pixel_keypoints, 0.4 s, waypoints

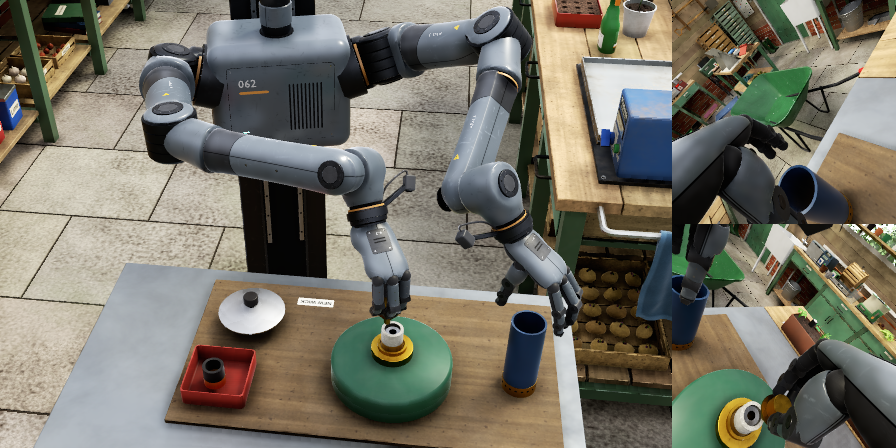R 87 126 1393, 0 80 61, 33 57 -75, 17, tips 16 28 123, 25 62 125, 6 62 125, -13 55 121. L 316 141 1380, 0 78 62, -83 -35 44, 88, tips 16 6 124, 28 -99 125, 6 -99 125, -17 -99 121. Base. Camera 1143, -1 -79 -61

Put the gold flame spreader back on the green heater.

R559536508554615504559627512t504518495i499487496m500494497r500500500 L705546502665613500725649502t500500500i500501500m500500500r500500500 B500500500
